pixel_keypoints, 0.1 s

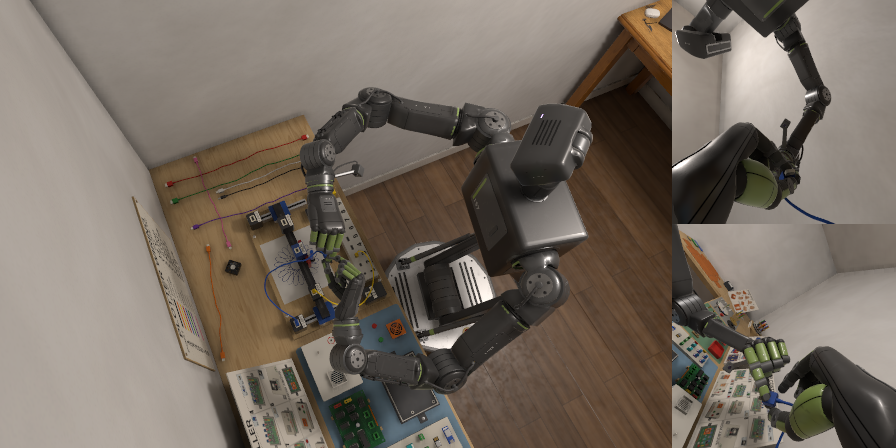R -24 66 1070, -19 86 47, 39 51 -76, 11, tips 15 28 125, 15 65 126, 6 44 73, -10 41 66, -22 39 59. L -15 86 1084, -63 -74 24, -75 66 5, 0, tips 15 -37 124, 16 -57 126, 7 -45 63, -10 -43 56, -22 -42 51. Base. Camera 1424, 3 -38 -92

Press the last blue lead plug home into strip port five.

R495473496484534501491548496t500500500i499499500m500500500r500499500l500500500 L526613500t501488496i501511496m500500500r500500500l500500500 B500500500
